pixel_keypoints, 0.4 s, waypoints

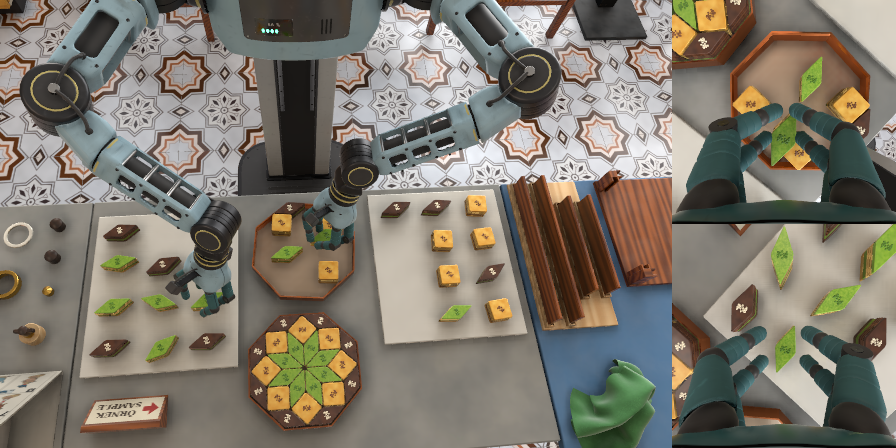R -265 145 986, -30 64 71, -75 -61 24, 35, tips 19 -26 131, 19 25 131, -19 26 131, -19 -26 131. L -31 29 1040, -32 62 71, -70 -67 26, 5, tips 19 13 129, 19 -9 127, -19 -21 131, -19 20 131. Base. Camera 1808, 6 -41 -91

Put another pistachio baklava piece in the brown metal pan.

R369559498373626497352596498t500500500i500500500m500500500r500500500 L499461502477511501484521503t500499500i500500500m500511496r500489496 B500500500
